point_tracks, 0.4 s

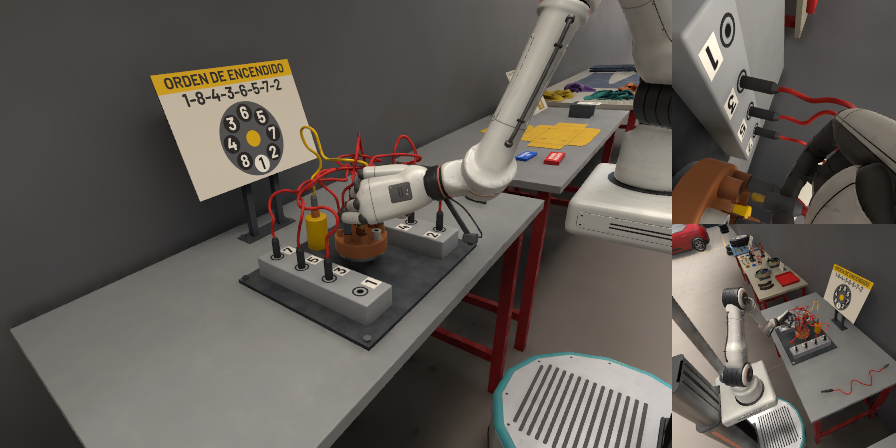R 51 -24 881, -36 9 93, -91 18 -37, 0, tips 25 51 153, 26 82 155, 9 64 89, -14 60 79, -31 59 72. Base. Camera 1328, -7 -90 -43
0: (383.3, 205.4, 0.770)
1: (362.0, 211.5, 0.885)
2: (353.8, 213.1, 0.878)
3: (0.025, 0.051, 0.153)
4: (0.026, 0.082, 0.155)
5: (0.009, 0.064, 0.089)
6: (-0.014, 0.060, 0.079)
7: (-0.031, 0.059, 0.072)
base: (0.000, 0.000, 0.000)

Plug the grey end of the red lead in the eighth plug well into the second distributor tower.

0: (383.8, 208.3, 0.772)
1: (362.4, 214.3, 0.887)
2: (354.4, 215.8, 0.880)
3: (0.029, 0.078, 0.139)
4: (0.032, 0.056, 0.139)
6: (-0.015, 0.061, 0.079)
7: (-0.030, 0.059, 0.073)
